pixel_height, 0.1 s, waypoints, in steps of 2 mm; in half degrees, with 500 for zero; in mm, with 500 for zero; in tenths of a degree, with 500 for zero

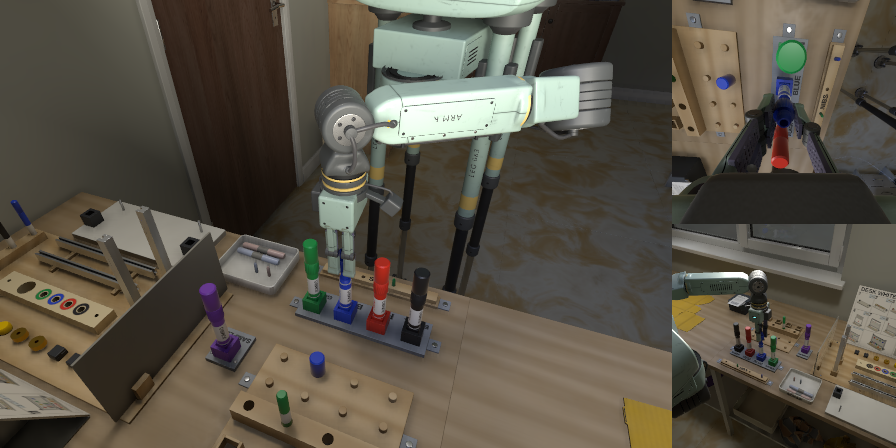R 5 458 487, 0 100 0, 31 0 95, 23. Base. Camera 1355, -1 62 79, 100 2 0

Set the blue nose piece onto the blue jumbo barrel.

R344259447500498500477 B500500500
